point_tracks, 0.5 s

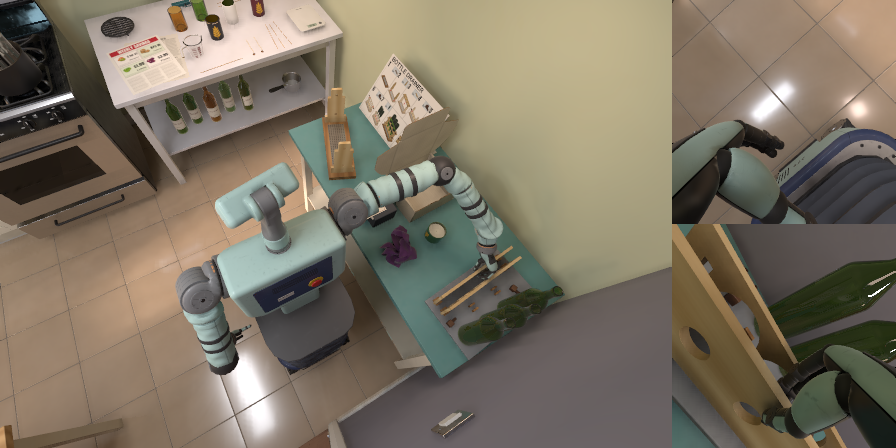R 532 179 1198, -26 54 80, 54 77 -34, 7, tips 13 28 105, 18 47 105, 3 47 105. L -422 494 1484, 58 -17 79, 59 -58 -56, 81, tips 13 10 103, 18 -89 104, 3 -90 105. Base. Camera 2036, 4 -43 -90
0: (499.0, 256.2, 1.102)
1: (475.1, 268.0, 1.203)
2: (480.1, 273.9, 1.194)
3: (0.013, 0.028, 0.105)
4: (0.018, 0.047, 0.105)
5: (0.003, 0.047, 0.105)
10: (221.2, 341.7, 1.388)
11: (248.5, 325.3, 1.456)
12: (239.1, 334.0, 1.512)
13: (0.013, 0.010, 0.103)
14: (0.018, -0.089, 0.104)
15: (0.003, -0.090, 0.105)
base: (0.000, 0.000, 0.000)

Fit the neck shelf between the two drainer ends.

0: (503.8, 252.9, 1.073)
1: (479.6, 266.0, 1.173)
2: (483.4, 270.5, 1.166)
3: (0.015, 0.047, 0.098)
4: (0.017, 0.034, 0.100)
5: (0.003, 0.043, 0.103)
15: (0.003, -0.089, 0.105)
